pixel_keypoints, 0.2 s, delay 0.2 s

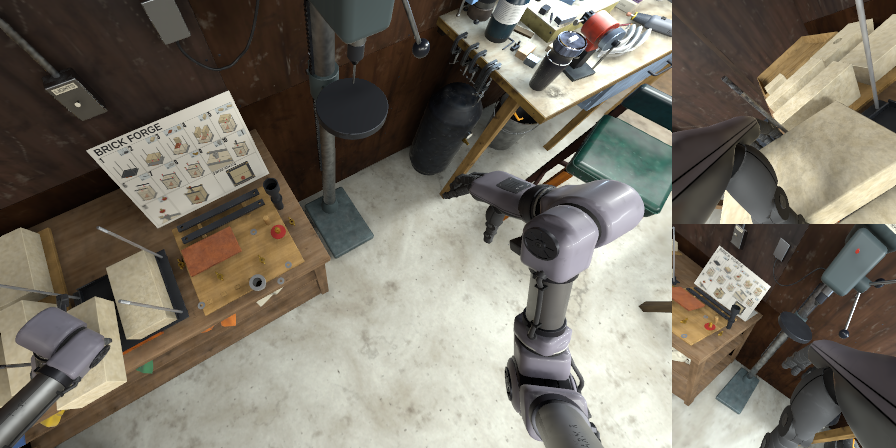R 269 -19 590, 0 37 93, -50 -80 32, 96, tips 15 -12 123, 26 105 124, 5 106 125, -16 106 122, -40 102 103. L -612 314 704, 4 40 92, 87 -47 16, 96, tips 15 10 123, 27 -114 120, 5 -114 120, -17 -113 118, -40 -103 102. Base. Head 0 68. Camera 934, 0 -37 -93

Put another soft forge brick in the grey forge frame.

R662440500650519500613451500t500500500i500500500m500500500r500500500l500500500 L197699500269679499223716500t502465502i502519506m500505501r498511504l500500500 B500500500
